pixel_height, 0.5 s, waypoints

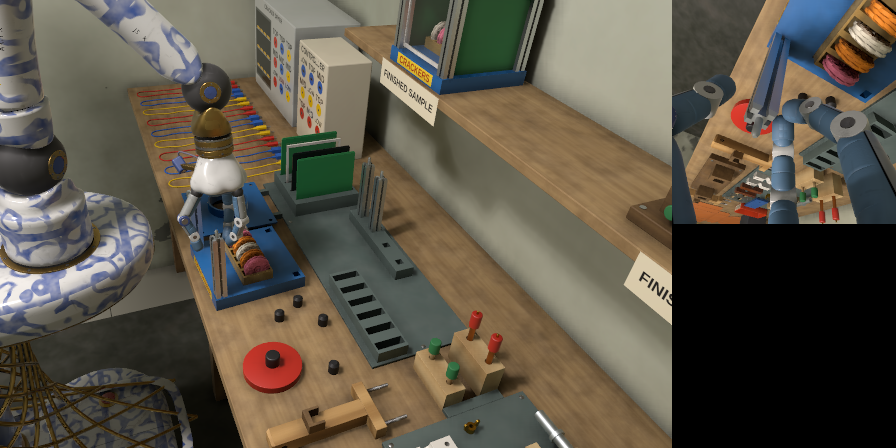R -144 591 759, 11 98 -19, 89 -1 45, 27, tips 0 -49 147, 7 3 146, -7 3 146. Base. Camera 737, 4 59 81, 100 -7 0

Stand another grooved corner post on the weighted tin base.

R246203197501477503498t500499500i499500499m501500499 B500500500
